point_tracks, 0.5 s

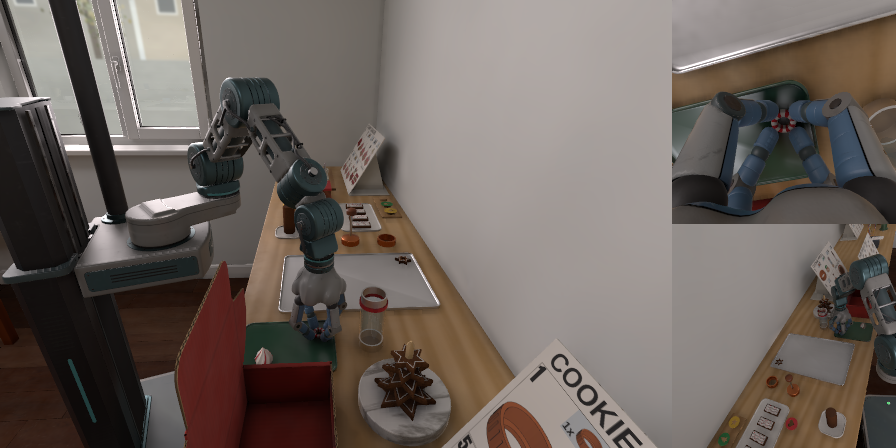R -36 228 748, -2 91 42, 58 35 -74, 24, tips 0 -21 157, 21 0 157, 0 22 157, -22 0 157. Base. Camera 540, 2 -91 -42
0: (318.2, 281.5, 0.698)
1: (313.1, 321.7, 0.765)
2: (324.0, 333.4, 0.732)
3: (0.000, -0.021, 0.157)
4: (0.021, 0.000, 0.157)
5: (0.000, 0.022, 0.157)
6: (-0.022, 0.000, 0.157)
base: (0.000, 0.000, 0.000)

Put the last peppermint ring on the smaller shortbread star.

0: (319.3, 264.2, 0.666)
1: (315.8, 309.8, 0.727)
2: (323.4, 317.4, 0.705)
3: (0.000, -0.019, 0.157)
4: (0.017, 0.000, 0.155)
5: (0.000, 0.018, 0.155)
6: (-0.018, 0.000, 0.155)
